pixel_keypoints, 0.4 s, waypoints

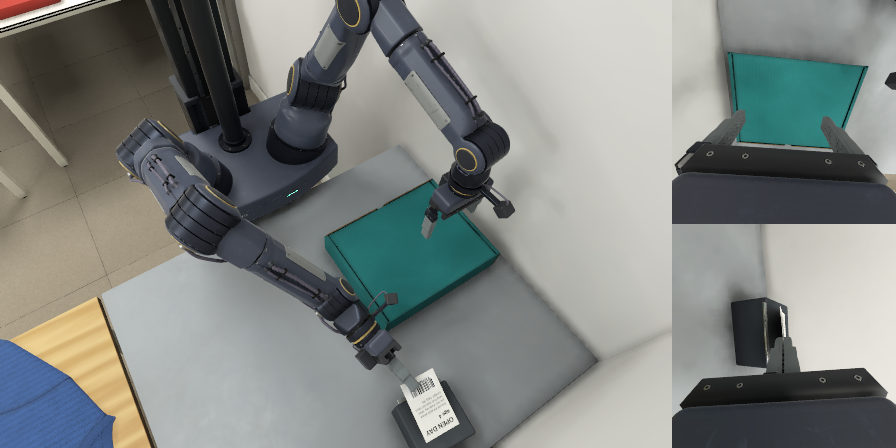R 147 313 833, 68 73 -7, 18 -25 -95, 0. L 238 -10 889, -1 51 86, -85 45 -28, 110. Base. Camera 985, 0 -51 -86

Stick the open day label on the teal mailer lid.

R534667484574735485576736492
